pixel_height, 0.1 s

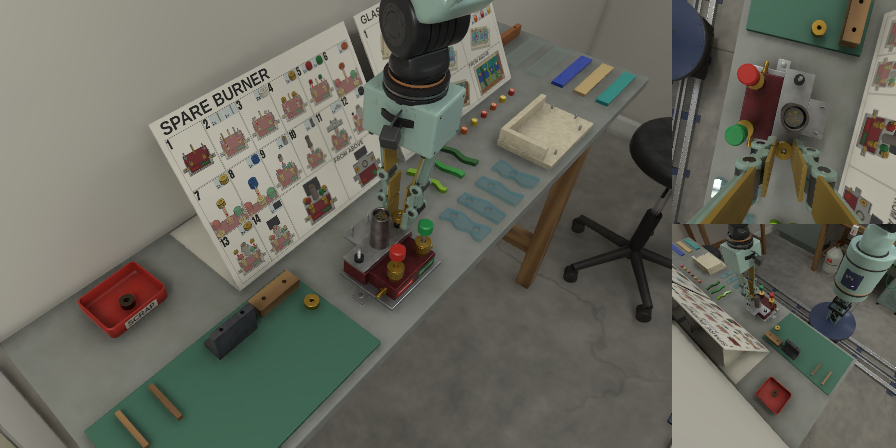R 109 666 662, 0 100 0, -80 0 61, 23. Camera 753, 0 73 69, 100 0 0

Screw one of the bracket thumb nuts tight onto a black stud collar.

R399209085500510500515
